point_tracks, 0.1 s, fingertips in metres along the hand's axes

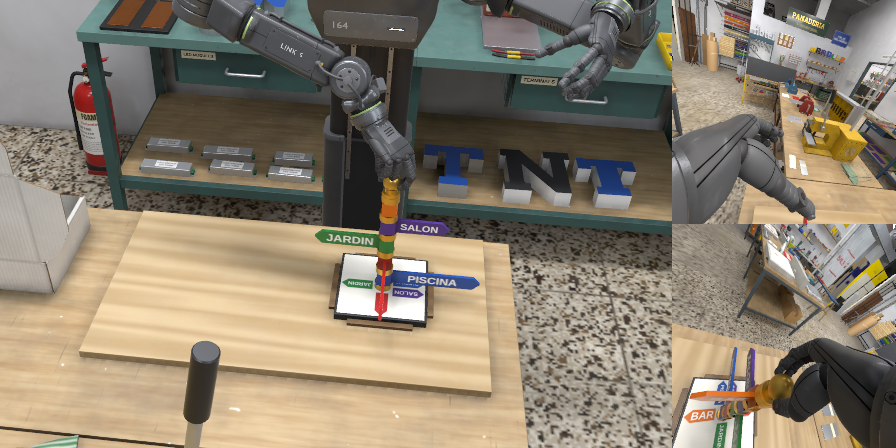R 104 -81 1443, -2 77 64, 77 42 -48, 25, tips 5 20 103, 21 56 104, 6 60 105, -8 33 51, -18 33 46. L 330 -236 1213, -84 50 22, -18 -63 75, 81, tips 13 10 103, 18 -89 104, 3 -89 105, -11 -90 102, -24 -88 86. Base. Camera 1154, 3 -77 -64
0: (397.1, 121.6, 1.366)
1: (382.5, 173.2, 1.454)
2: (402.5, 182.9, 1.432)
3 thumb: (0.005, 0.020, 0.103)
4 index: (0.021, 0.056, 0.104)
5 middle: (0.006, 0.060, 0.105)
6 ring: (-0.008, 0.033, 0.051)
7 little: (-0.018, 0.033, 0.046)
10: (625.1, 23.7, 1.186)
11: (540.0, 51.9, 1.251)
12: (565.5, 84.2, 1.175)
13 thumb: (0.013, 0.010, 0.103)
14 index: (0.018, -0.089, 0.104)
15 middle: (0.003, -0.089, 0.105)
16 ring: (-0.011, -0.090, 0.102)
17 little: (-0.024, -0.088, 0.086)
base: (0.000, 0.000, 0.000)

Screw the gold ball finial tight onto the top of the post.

0: (396.7, 121.2, 1.364)
1: (386.9, 173.7, 1.450)
2: (397.2, 181.9, 1.432)
3 thumb: (0.019, 0.053, 0.089)
4 index: (0.018, 0.042, 0.100)
5 middle: (0.004, 0.042, 0.098)
6 ring: (-0.008, 0.033, 0.049)
7 little: (-0.018, 0.034, 0.044)
10: (624.4, 24.0, 1.186)
11: (539.4, 52.2, 1.250)
12: (564.9, 84.5, 1.174)
